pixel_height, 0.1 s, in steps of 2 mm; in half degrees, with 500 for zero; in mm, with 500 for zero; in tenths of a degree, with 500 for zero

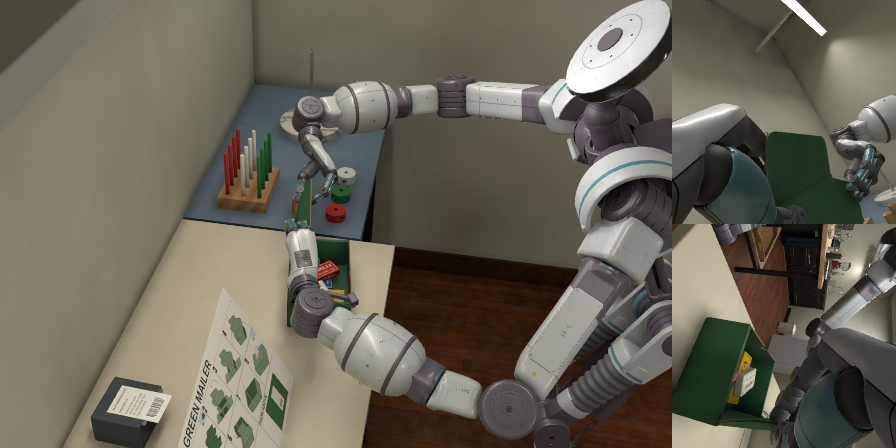R -42 1259 1786, -48 49 -73, 84 1 -55, 2, tips 21 46 153, 29 64 154, 5 73 154. L -48 1207 1534, -17 49 85, 18 87 -47, 23, tips 27 -37 152, 29 -85 155, 6 -77 153. Base. Camera 2243, 2 60 80, 100 -3 0

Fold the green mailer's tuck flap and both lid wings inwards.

R302198492500501500498t502514494i499489495m500495498 L299243516496511517477t497483496i501516496m500503499
